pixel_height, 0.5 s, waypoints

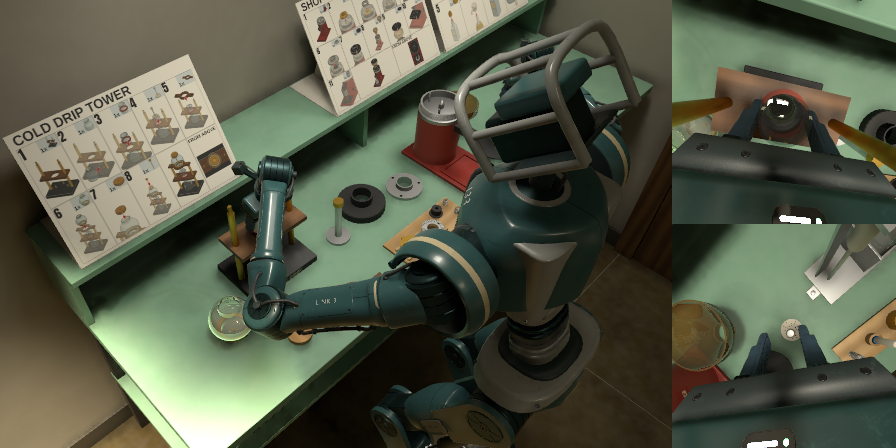R 517 1125 1558, -10 92 38, 97 0 25, 40. L -172 1078 1007, -23 94 24, 72 0 69, 60. Base. Camera 1244, 0 74 68, 100 0 0

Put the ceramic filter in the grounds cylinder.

R511095113500500500490 L262216176500499500510 B500500500
